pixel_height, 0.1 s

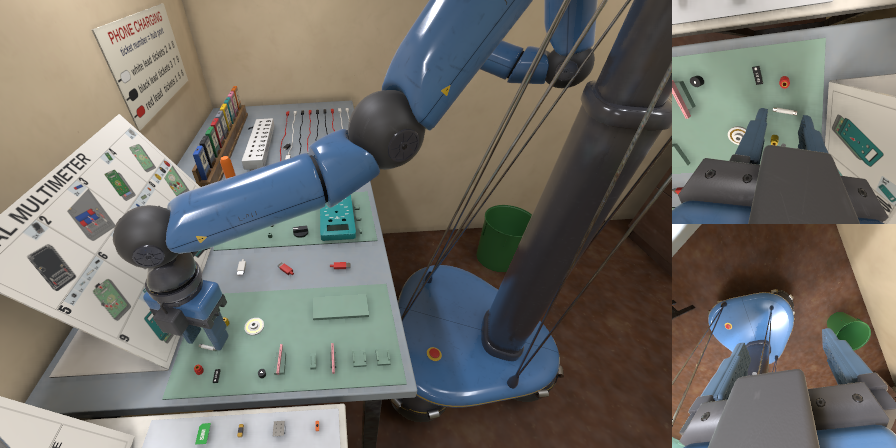R 255 410 974, 0 100 0, 36 0 93, 94. L -234 481 290, 0 100 0, -97 0 25, 42. Base. Camera 509, -3 65 76, 100 4 0

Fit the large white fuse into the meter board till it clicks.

R424115099 L206337020 B500500500
